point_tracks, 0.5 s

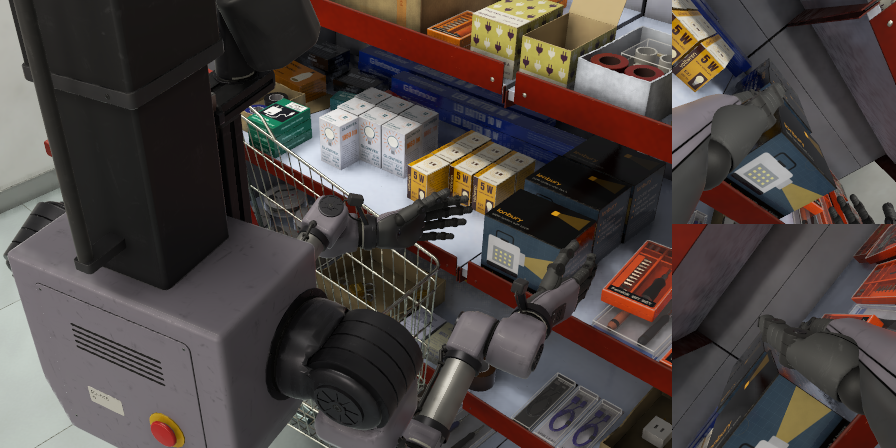R 342 66 1484, -15 -52 84, 99 -6 14, 35, tips 69 88 86, 29 133 107, 5 142 113, -19 134 108, -42 113 94. L 207 15 1565, 84 29 -45, -53 44 -72, 29, tips 55 -104 74, 30 -143 97, 5 -152 103, -20 -145 97, -44 -122 85. Base. Camera 1417, -3 -82 -57
0: (564.8, 304.8, 1.383)
1: (522.6, 263.5, 1.480)
2: (553.6, 261.4, 1.488)
3: (0.069, 0.088, 0.086)
4: (0.029, 0.133, 0.107)
5: (0.005, 0.142, 0.113)
6: (-0.019, 0.134, 0.108)
7: (-0.042, 0.113, 0.094)
10: (392.5, 212.2, 1.619)
11: (445.4, 237.7, 1.547)
12: (457.5, 225.5, 1.583)
13: (0.055, -0.104, 0.074)
14: (0.030, -0.143, 0.097)
15: (0.005, -0.152, 0.103)
16: (-0.020, -0.145, 0.097)
17: (-0.044, -0.122, 0.085)
base: (0.000, 0.000, 0.000)

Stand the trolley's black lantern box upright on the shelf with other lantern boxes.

0: (563.0, 304.7, 1.376)
1: (516.7, 263.5, 1.472)
2: (555.5, 260.6, 1.482)
4: (0.031, 0.147, 0.093)
5: (0.005, 0.157, 0.098)
6: (-0.021, 0.148, 0.094)
7: (-0.045, 0.125, 0.082)
10: (389.5, 211.6, 1.613)
11: (442.3, 237.0, 1.541)
12: (454.7, 224.7, 1.576)
14: (0.030, -0.144, 0.096)
15: (0.005, -0.153, 0.102)
